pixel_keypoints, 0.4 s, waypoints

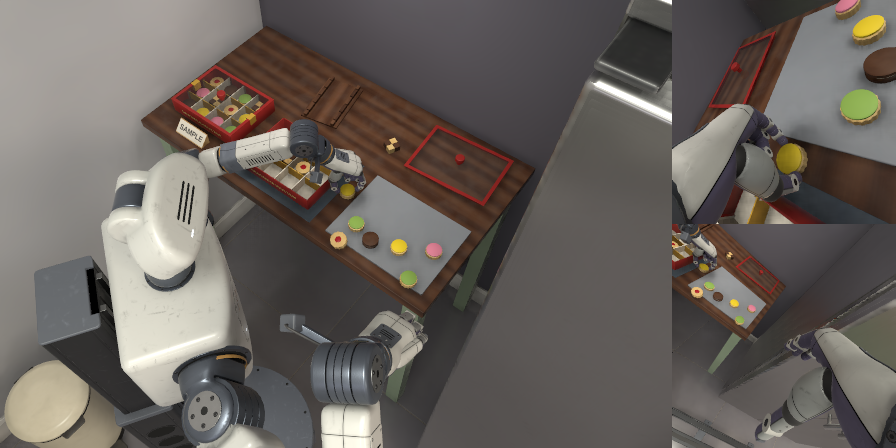R 66 201 871, 2 55 83, 58 -68 44, 96, tips 15 -12 123, 21 106 124, 4 106 125, -13 107 122, -28 104 102. L 31 -95 1517, 1 55 84, -99 10 -5, 23, tips 15 -20 124, 15 -73 125, 7 -44 68, -10 -41 61, -21 -40 55. Base. Camera 1238, -1 -55 -83

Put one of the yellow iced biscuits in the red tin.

L502376472497423474508420474t500494499i500505499m500500499r500499499l500499499 B500500500
